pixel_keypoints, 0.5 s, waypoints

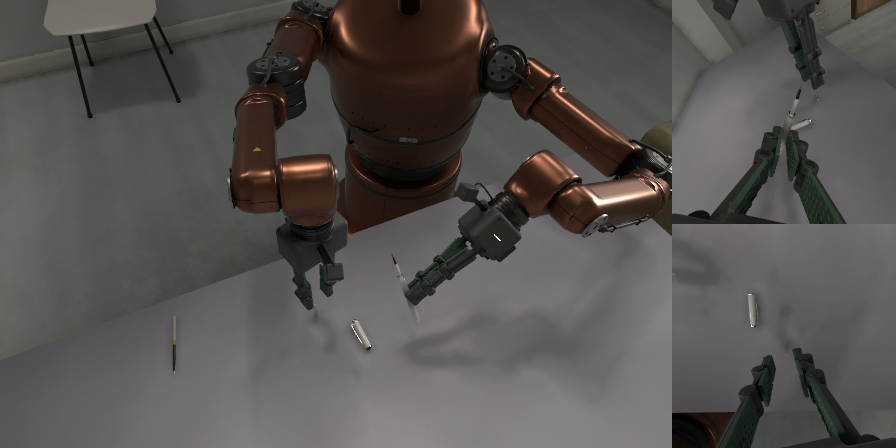R -34 117 879, 1 64 77, -78 48 -40, 30. L 135 109 844, -72 67 19, 0 -28 96, 10. Camera 1585, -1 -64 -77

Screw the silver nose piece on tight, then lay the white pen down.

R477539502 L636530500580598494583606506
